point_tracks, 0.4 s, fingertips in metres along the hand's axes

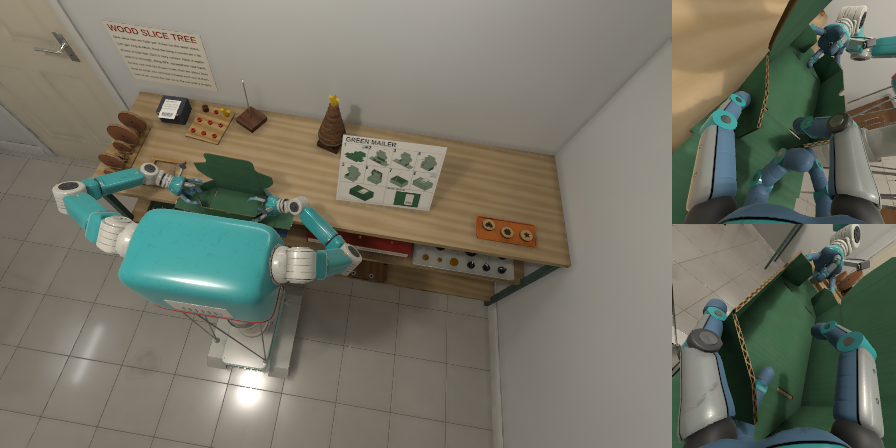R -341 -76 1510, -90 -1 44, 21 -89 41, 126, tips 0 -79 120, 46 0 123, 0 84 116, -25 0 123. L -583 -128 1524, 86 36 37, 49 -31 -82, 0, tips 0 22 119, 55 0 128, 0 17 79, -40 0 127. Base. Camera 2176, 5 -44 -90
0: (278.5, 204.9, 1.457)
1: (249.9, 220.4, 1.480)
2: (260.3, 190.8, 1.540)
3 thumb: (0.000, -0.079, 0.120)
4 index: (0.046, 0.000, 0.123)
5 middle: (0.000, 0.084, 0.116)
6 ring: (-0.025, 0.000, 0.123)
10: (171.1, 182.1, 1.479)
11: (200.1, 192.5, 1.515)
12: (199.3, 194.2, 1.532)
13 thumb: (0.000, 0.022, 0.119)
14 index: (0.055, 0.000, 0.128)
15 middle: (0.000, 0.017, 0.079)
16 ring: (-0.040, 0.000, 0.127)
base: (0.000, 0.000, 0.000)

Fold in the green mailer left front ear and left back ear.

0: (278.6, 206.2, 1.466)
1: (250.0, 221.7, 1.488)
2: (260.3, 192.3, 1.549)
3 thumb: (0.002, -0.075, 0.121)
4 index: (0.046, 0.000, 0.124)
5 middle: (0.000, 0.070, 0.123)
6 ring: (-0.042, 0.000, 0.125)
10: (171.3, 182.3, 1.480)
11: (200.3, 192.7, 1.516)
12: (199.5, 194.5, 1.533)
13 thumb: (0.000, 0.023, 0.119)
14 index: (0.050, 0.000, 0.128)
16 ring: (-0.036, 0.000, 0.126)
